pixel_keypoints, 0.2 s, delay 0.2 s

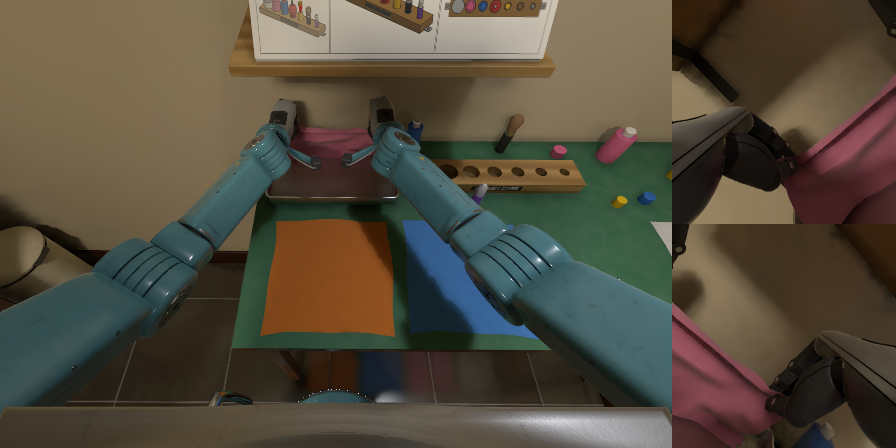R 91 -231 747, 1 -3 100, 1 -100 -3, 0, tips 15 30 123, 21 43 123, 4 44 124. L -105 -226 743, 1 -3 100, -1 100 3, 0, tips 18 -46 122, 21 -59 126, 4 -52 123. Base. Head 0 57. Camera 1361, 0 -54 -84

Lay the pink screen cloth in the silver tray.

R544341506537374505537362506t504533486i496481489m502492494 L446345506455378504455365506t502474485i499525489m500507496 E501500
